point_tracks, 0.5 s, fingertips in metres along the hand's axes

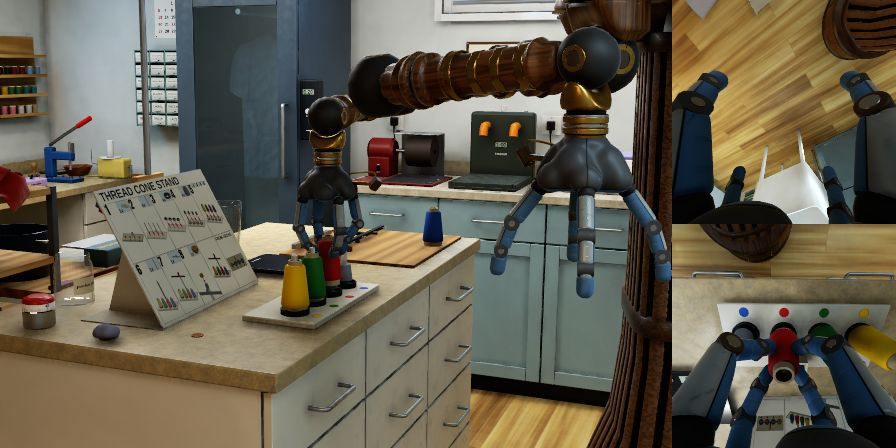R -16 52 2027, 1 99 16, -92 7 -37, 38, tips 0 -29 178, 28 0 178, -1 29 178, -30 0 178. L 334 59 1294, 0 99 17, 18 -17 97, 195, tips 0 110 179, 110 0 179, 0 -110 179, -110 0 179. Base. Camera 1376, 0 -99 -17
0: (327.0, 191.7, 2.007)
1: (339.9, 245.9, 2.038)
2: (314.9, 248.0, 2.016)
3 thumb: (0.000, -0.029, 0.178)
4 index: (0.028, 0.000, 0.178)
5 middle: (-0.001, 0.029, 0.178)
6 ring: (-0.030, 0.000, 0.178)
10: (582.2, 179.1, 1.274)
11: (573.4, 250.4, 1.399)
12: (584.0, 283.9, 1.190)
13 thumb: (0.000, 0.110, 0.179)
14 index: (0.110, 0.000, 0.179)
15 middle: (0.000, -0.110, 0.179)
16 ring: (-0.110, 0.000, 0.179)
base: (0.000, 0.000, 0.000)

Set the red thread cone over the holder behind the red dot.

0: (327.8, 196.2, 2.008)
1: (337.0, 250.6, 2.037)
2: (318.4, 252.1, 2.021)
3 thumb: (0.000, -0.014, 0.171)
4 index: (0.004, 0.000, 0.166)
5 middle: (0.000, 0.007, 0.166)
6 ring: (-0.010, 0.001, 0.168)
10: (582.1, 179.1, 1.274)
11: (573.4, 250.6, 1.398)
12: (584.0, 283.8, 1.190)
